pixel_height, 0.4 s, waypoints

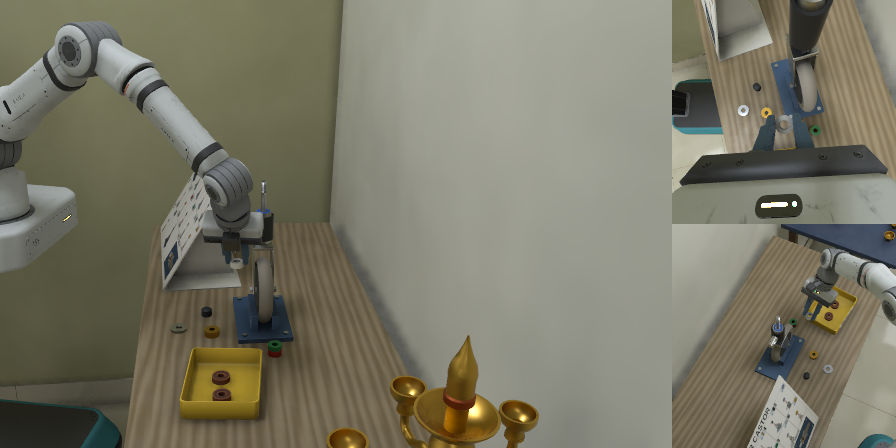R -168 561 1246, 1 87 49, 100 -1 0, 24. Camera 767, 2 36 93, 100 -6 0

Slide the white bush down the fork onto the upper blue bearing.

R252183339500461501476
